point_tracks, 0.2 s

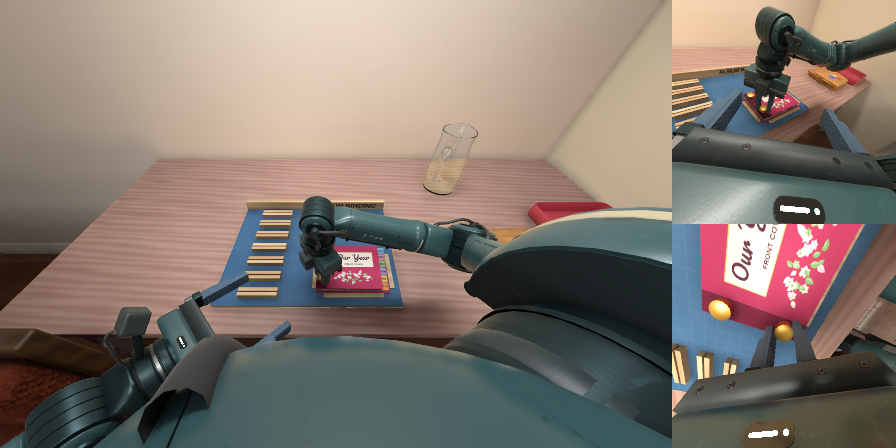R -36 129 571, 0 68 73, 55 61 -57, 24. L -122 127 360, 68 -37 63, 72 50 -49, 110. Base. Head -27 46. Camera 1331, 0 -69 -72
0: (318.6, 244.8, 0.484)
1: (316.6, 267.4, 0.584)
2: (325.5, 280.3, 0.559)
10: (174.5, 357.5, 0.285)
11: (283.6, 331.7, 0.329)
12: (238.7, 276.9, 0.392)
base: (0.000, 0.000, 0.000)
head: (-0.466, 0.811)

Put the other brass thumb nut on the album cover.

0: (318.1, 245.4, 0.485)
1: (318.6, 267.4, 0.586)
2: (322.7, 281.1, 0.559)
10: (174.4, 357.2, 0.285)
11: (283.5, 331.4, 0.329)
12: (238.6, 276.7, 0.392)
head: (-0.465, 0.810)
